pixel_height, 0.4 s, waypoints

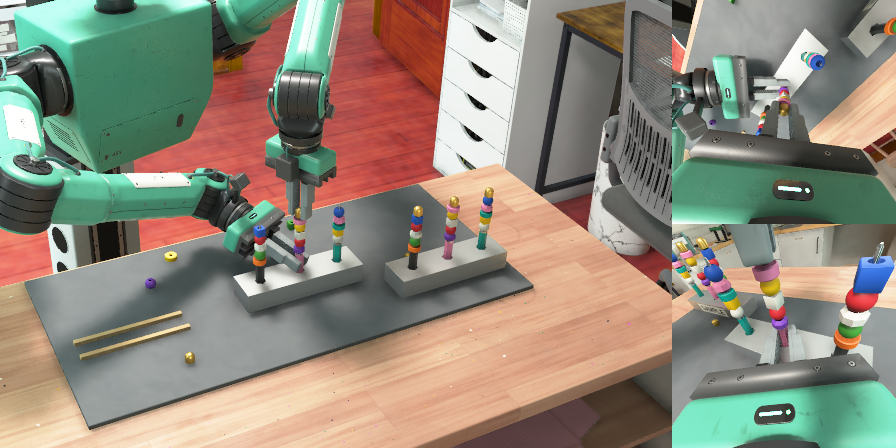R -26 970 1378, 81 30 -50, -53 0 -85, 13. L -25 866 1377, 1 100 1, 80 0 -59, 15. Camera 1035, 2 54 84, 100 -4 0

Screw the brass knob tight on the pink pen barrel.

R297260064500500500487 L299209167500600501498
